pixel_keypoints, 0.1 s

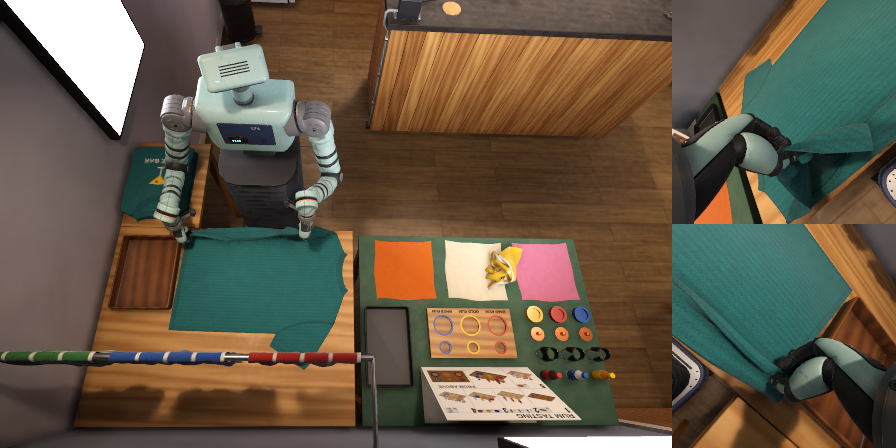R -607 38 1499, -3 -11 99, -4 99 10, 0, tips 18 38 102, 20 50 105, 3 47 105. L -125 35 1448, -3 11 99, 3 -99 11, 0, tips 15 -39 102, 19 -47 105, 6 -44 105. Base. Camera 1495, 4 -37 -93

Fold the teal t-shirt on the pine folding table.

R342512505354503504354510504t499522488i496480491m501491495 L466507500t501476486i497519490m498510494 B514500499
